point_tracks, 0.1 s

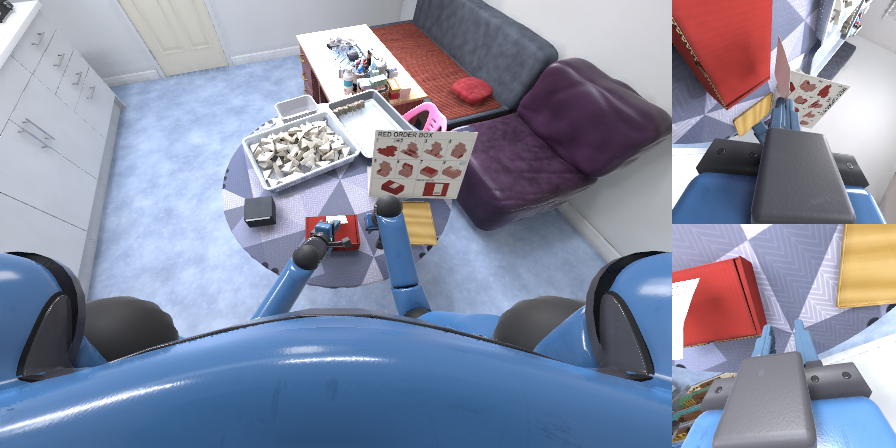R 146 20 846, 0 29 96, 100 -6 2, 30. L 0 -1 806, 37 -43 82, 0 -89 -46, 0. Base. Head 0 62. Camera 897, 0 -47 -88
0: (380.0, 218.4, 0.732)
1: (367.2, 228.8, 0.846)
2: (380.3, 227.9, 0.847)
10: (321.1, 239.2, 0.707)
11: (335.0, 220.3, 0.802)
12: (335.1, 225.3, 0.811)
base: (0.000, 0.000, 0.000)
head: (-0.001, 1.082)

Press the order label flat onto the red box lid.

0: (379.9, 218.4, 0.732)
1: (367.1, 228.7, 0.846)
2: (380.3, 227.9, 0.847)
10: (320.7, 239.1, 0.709)
11: (334.9, 220.2, 0.803)
12: (334.9, 225.3, 0.812)
